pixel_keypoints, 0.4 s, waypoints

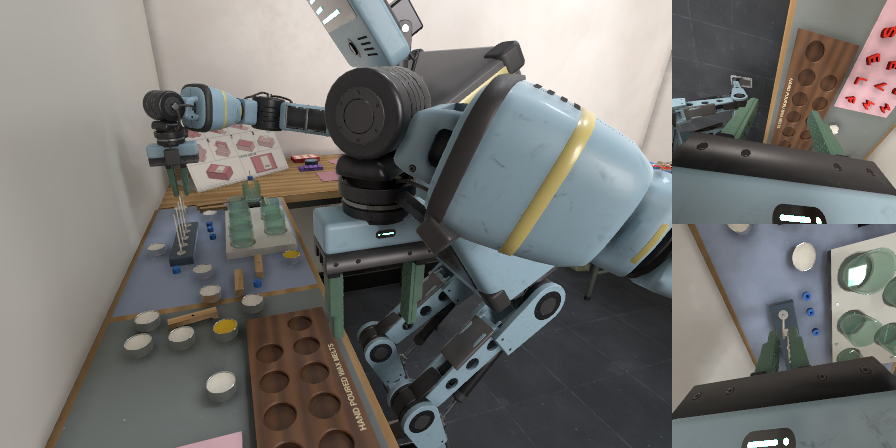R -395 -85 948, 2 91 41, 96 -13 25, 14. L 39 97 391, 2 92 40, -96 12 -24, 70. Base. Camera 408, -2 -92 -40

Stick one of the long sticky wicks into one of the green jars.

R339396514340466512355464512 L539478500 B500500500
